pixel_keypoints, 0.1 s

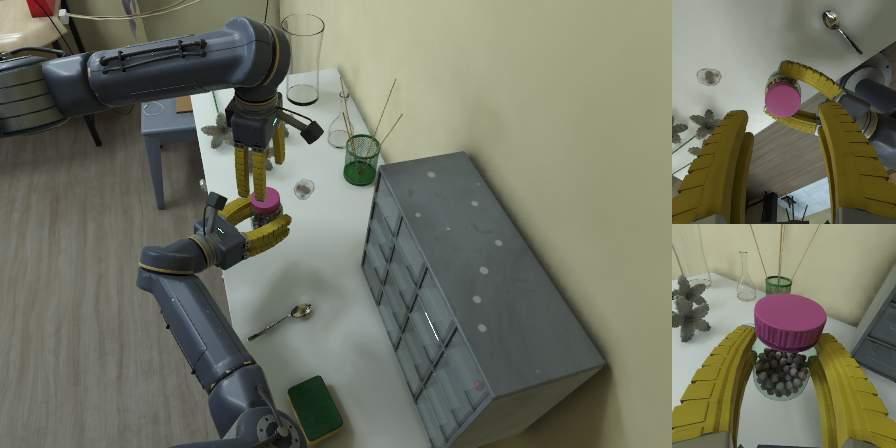R -127 -21 943, 65 -41 65, 74 55 -39, 60. L -130 -86 846, -6 63 78, -26 74 -62, 74. Camera 851, 6 -63 -78

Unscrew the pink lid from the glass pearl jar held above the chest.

R385523498422470497445499501 L422350504418455506435405501
